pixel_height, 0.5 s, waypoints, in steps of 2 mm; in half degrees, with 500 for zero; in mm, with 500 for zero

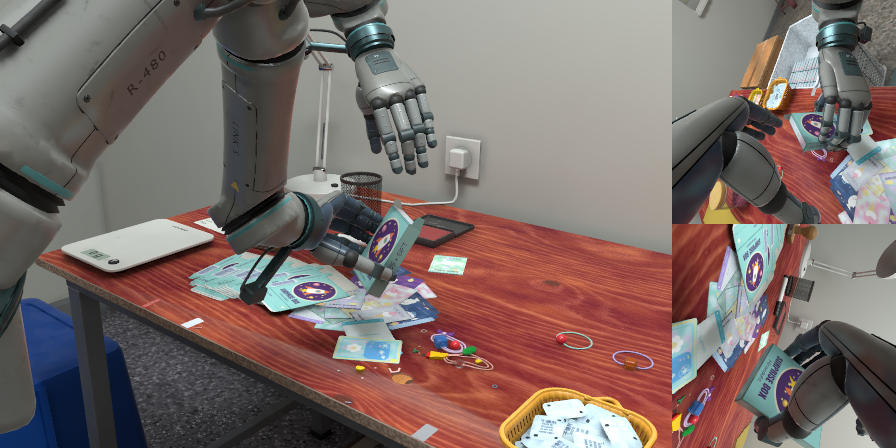R 48 325 827, 85 50 18, -20 -1 98, 70, tips 15 3 123, 21 88 122, 4 88 123, -12 88 120, -28 81 106. L 68 206 899, 17 98 7, -23 -3 97, 93, tips 15 10 122, 21 -104 119, 4 -105 123, -12 -105 119, -28 -102 98. Camera 1139, 0 32 95, 100 1 0

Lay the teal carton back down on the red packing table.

R351276397496508538485t499519498i500487501m500493499r500497500l501500501 L369122479500500500500t501500500i500500500m500499500r500500500l501500500
